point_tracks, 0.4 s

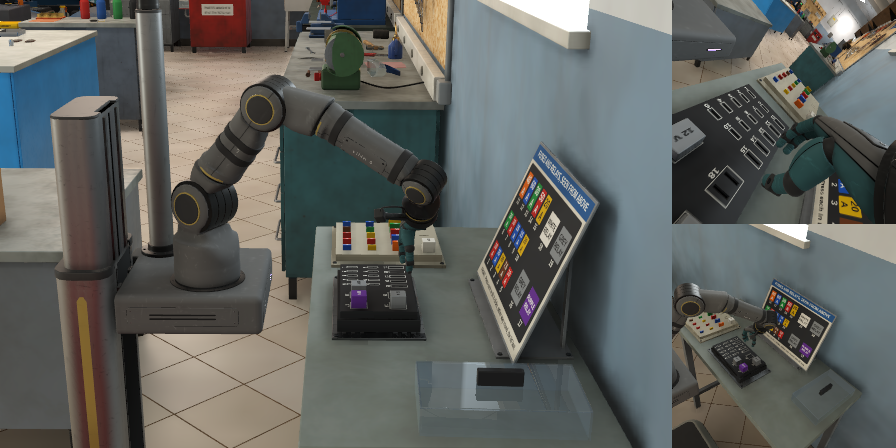R 138 74 1729, -1 95 31, -1 -31 95, 38, tips 12 14 104, 20 64 105, 5 65 105. Base. Camera 681, 1 -95 -31
0: (409.3, 201.5, 1.692)
1: (408.1, 267.0, 1.701)
2: (405.6, 256.4, 1.756)
3: (0.012, 0.014, 0.104)
4: (0.020, 0.064, 0.105)
5: (0.005, 0.065, 0.105)
base: (0.000, 0.000, 0.000)

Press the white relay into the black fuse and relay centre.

0: (419.0, 185.5, 1.799)
1: (417.9, 247.1, 1.808)
2: (415.2, 237.6, 1.864)
3: (0.012, 0.013, 0.104)
